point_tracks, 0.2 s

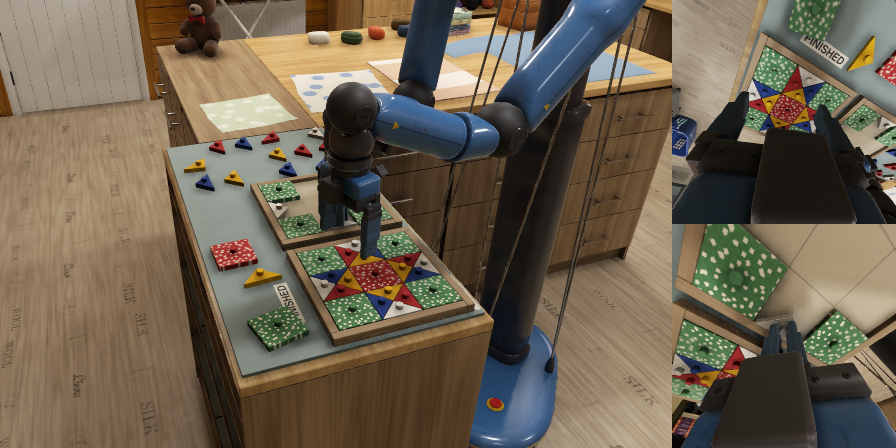R 8 -16 1297, -2 84 54, 37 -49 79, 12. L 19 18 1010, -2 84 54, -63 -42 65, 94. Base. Camera 1610, 2 -84 -54
0: (340.2, 165.4, 1.233)
1: (336.0, 219.4, 1.284)
2: (341.5, 212.0, 1.310)
10: (348.7, 169.7, 0.945)
11: (325.4, 219.5, 1.047)
12: (369.6, 249.5, 0.973)
base: (0.000, 0.000, 0.000)

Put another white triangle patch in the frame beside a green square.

0: (340.2, 167.1, 1.233)
1: (337.0, 219.6, 1.290)
2: (340.5, 215.0, 1.306)
10: (348.6, 169.7, 0.945)
11: (325.3, 219.5, 1.047)
12: (369.5, 249.5, 0.973)
